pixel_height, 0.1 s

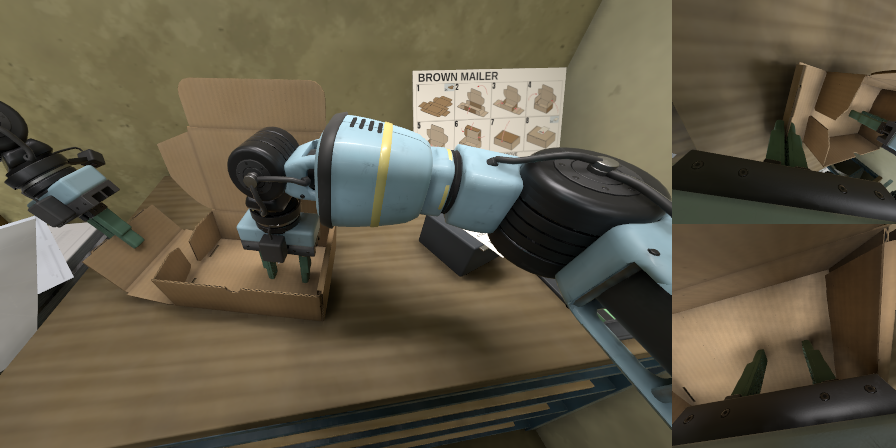R -83 339 273, 0 100 0, 99 0 -14, 50. L -354 289 303, 45 89 -5, 88 -46 -10, 2. Base. Head -1 40. Camera 354, 0 64 77, 100 0 0

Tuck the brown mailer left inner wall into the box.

R290276002500500499501 L134231084503500527498 B500500500 E500499
